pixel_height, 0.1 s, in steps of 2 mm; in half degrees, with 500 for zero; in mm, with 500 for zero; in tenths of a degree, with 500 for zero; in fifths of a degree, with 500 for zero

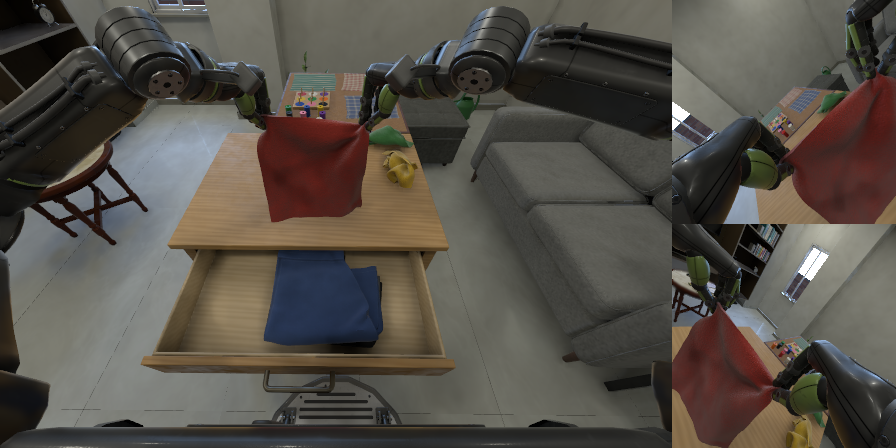R 60 235 455, -26 93 26, -47 -36 81, 0, tips 15 37 125, 22 51 126, 5 52 128, -13 47 122, -27 49 109. L -140 239 459, 9 94 32, -30 33 -89, 0, tips 14 -41 124, 22 -51 126, 3 -50 125, -12 -47 121, -28 -49 109. Base. Head 0 50. Camera 1334, 0 77 64, 100 0 0

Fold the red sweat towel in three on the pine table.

R367119549500500499500t505539480i496478489m500486492r500501500l500500500 L262120548500500500500t506466481i497523489m502508495r500500500l500499500 B500500500
